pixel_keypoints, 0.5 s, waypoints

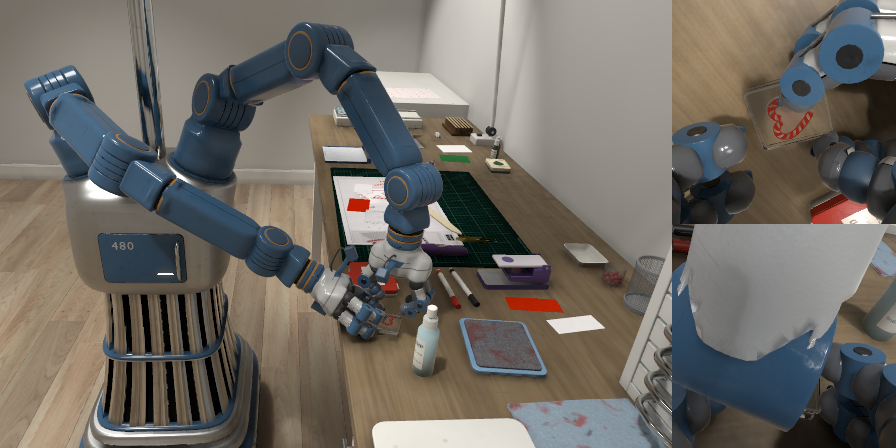R 65 162 965, 86 52 1, -13 25 -96, 40, tips 0 -33 115, 15 27 117, -16 32 118. L 103 133 951, -9 89 45, -90 -27 35, 34, tips 0 29 108, 15 -28 109, -15 -27 109. Camera 1345, 5 -89 -44

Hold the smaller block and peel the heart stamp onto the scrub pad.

R478581500536624493534639508t500503500i500500500m501495499 L561541502t500500500i500500500m500501500
